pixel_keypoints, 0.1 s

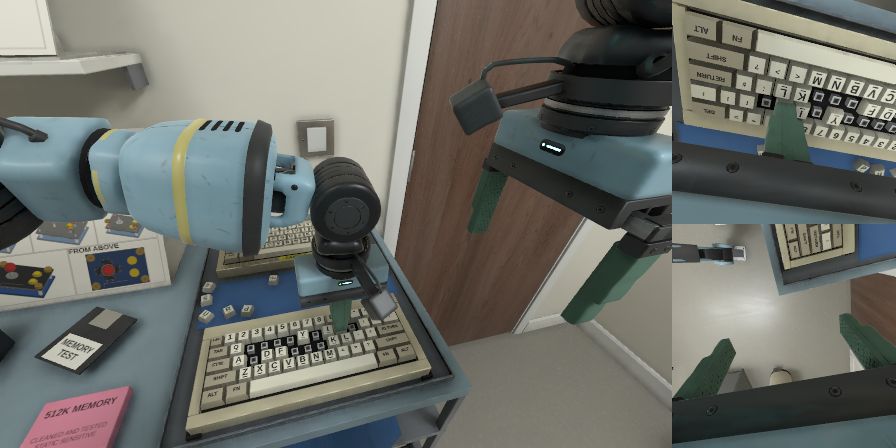R 175 31 252, 0 83 57, -22 -55 80, 110. L 6 144 398, 0 82 57, -97 13 -18, 0. Camera 400, 0 -82 -57

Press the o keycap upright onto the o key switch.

R751352501 L504556504
